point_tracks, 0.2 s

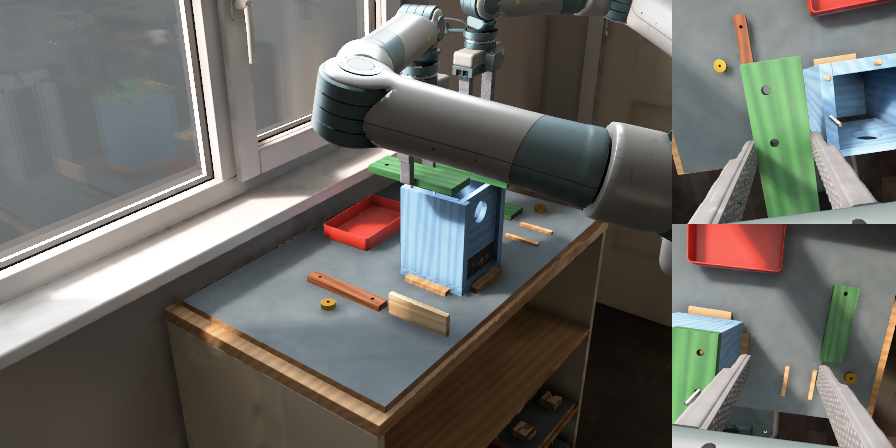R 302 -220 1581, 3 88 47, 65 -37 66, 74. L 149 -97 1324, 5 88 46, 65 -38 66, 58. Base. Camera 816, -4 -89 -45
0: (477.4, 67.4, 1.525)
1: (462.5, 128.0, 1.550)
2: (485.2, 115.8, 1.612)
10: (417.6, 106.4, 1.269)
11: (429.3, 162.7, 1.350)
12: (404.6, 177.0, 1.298)
base: (0.000, 0.000, 0.000)

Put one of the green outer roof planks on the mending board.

0: (477.7, 62.0, 1.443)
1: (462.7, 126.3, 1.466)
2: (486.7, 113.7, 1.529)
10: (394.7, 136.8, 1.239)
11: (406.1, 194.1, 1.316)
12: (383.7, 207.4, 1.271)
